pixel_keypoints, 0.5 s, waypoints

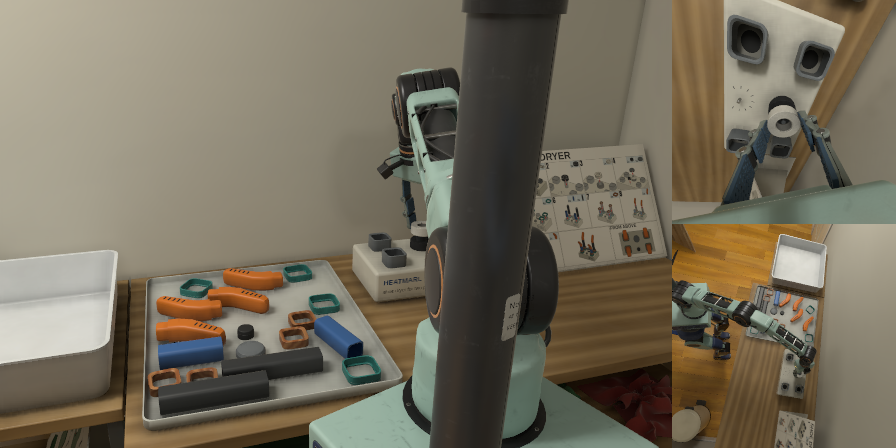R 198 -4 1345, 17 84 52, -72 -26 65, 50. Base. Camera 608, 1 -94 -35

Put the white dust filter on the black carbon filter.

R580439505595513507574502502 B500500500
